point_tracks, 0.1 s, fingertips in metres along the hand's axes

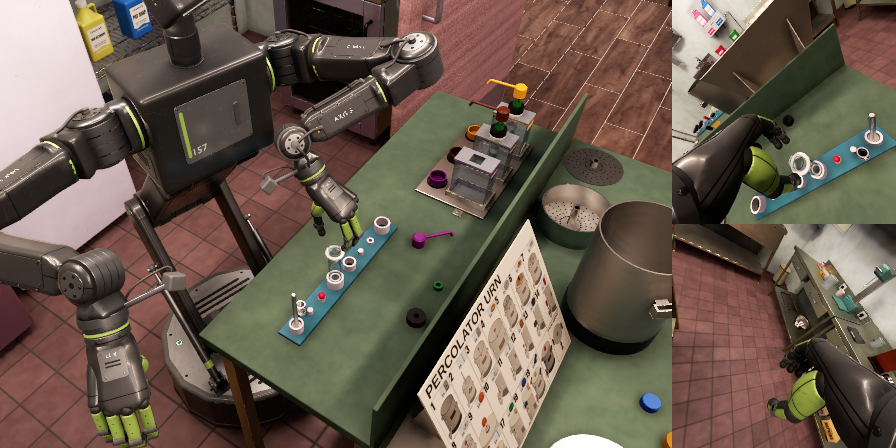R -274 273 848, 1 69 72, 31 69 -66, 50, tips 15 14 124, 21 79 125, 4 80 125, -12 80 122, -27 82 109. L -3 27 1213, 1 68 73, -82 -40 39, 46, tips 15 -16 124, 24 -78 125, 6 -77 125, -10 -40 66, -22 -39 59. Base. Camera 1066, -1 -69 -73
0: (123.2, 368.9, 0.761)
1: (143.6, 390.0, 0.871)
2: (148.0, 433.6, 0.825)
3 thumb: (0.015, 0.014, 0.124)
4 index: (0.021, 0.079, 0.125)
5 middle: (0.004, 0.080, 0.125)
6 ring: (-0.012, 0.080, 0.122)
7 little: (-0.027, 0.082, 0.109)
10: (332.4, 194.5, 1.126)
11: (320.3, 229.6, 1.226)
12: (346.7, 242.8, 1.200)
13 thumb: (0.015, -0.016, 0.124)
14 index: (0.024, -0.078, 0.125)
15 middle: (0.006, -0.077, 0.125)
16 ring: (-0.010, -0.040, 0.066)
17 little: (-0.022, -0.039, 0.059)
base: (0.000, 0.000, 0.000)

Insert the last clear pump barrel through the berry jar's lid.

0: (123.0, 369.3, 0.761)
1: (143.3, 390.3, 0.871)
2: (147.7, 434.1, 0.825)
3 thumb: (0.015, 0.015, 0.124)
4 index: (0.021, 0.080, 0.125)
5 middle: (0.004, 0.079, 0.125)
6 ring: (-0.012, 0.081, 0.122)
10: (332.3, 195.0, 1.126)
11: (321.1, 230.5, 1.226)
12: (345.7, 242.8, 1.201)
13 thumb: (0.015, -0.020, 0.124)
14 index: (0.024, -0.074, 0.125)
15 middle: (0.006, -0.073, 0.125)
17 little: (-0.021, -0.039, 0.059)
